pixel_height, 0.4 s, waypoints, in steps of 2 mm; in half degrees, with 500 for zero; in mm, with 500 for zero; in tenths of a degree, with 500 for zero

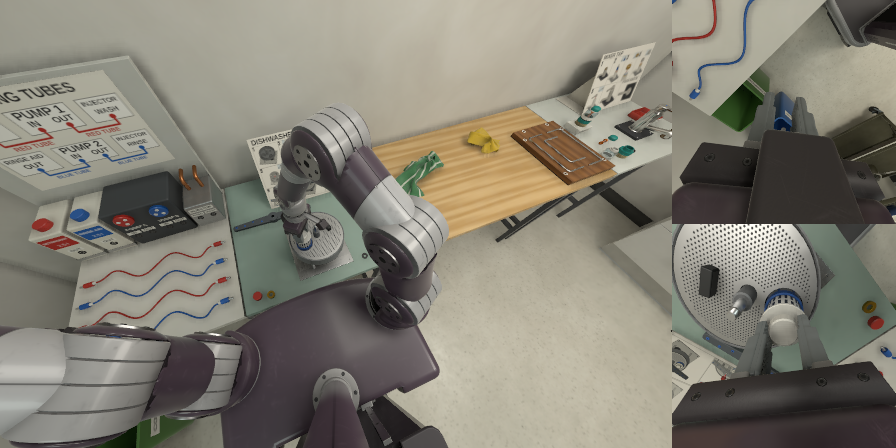R -113 664 350, 0 100 0, -29 0 -96, 33. L -545 605 3, 1 100 0, 86 -1 -52, 23. Base. Camera 1691, 0 86 51, 100 0 0

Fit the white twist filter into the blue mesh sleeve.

R301235508500500501468 L101353543 B500500500
